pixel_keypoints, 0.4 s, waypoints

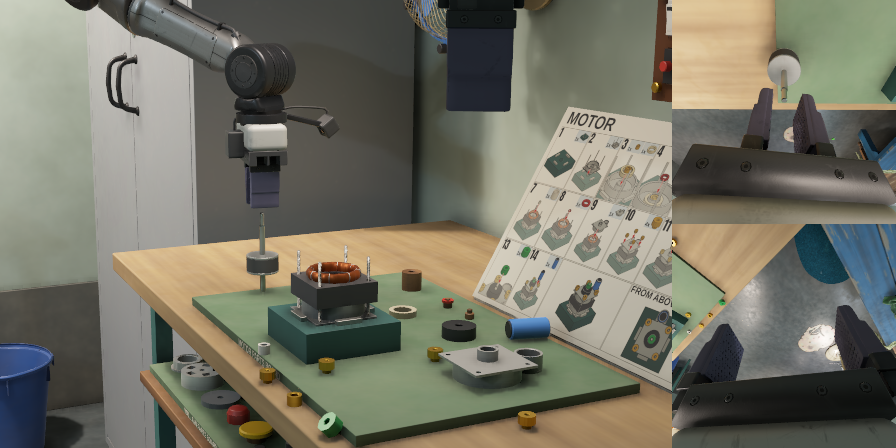R 93 -92 704, 0 98 21, -10 21 -97, 94. L -102 -37 1469, 0 98 21, 25 20 -95, 24. Base. Camera 418, 0 -98 -21

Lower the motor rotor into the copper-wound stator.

R644086500 L425390508
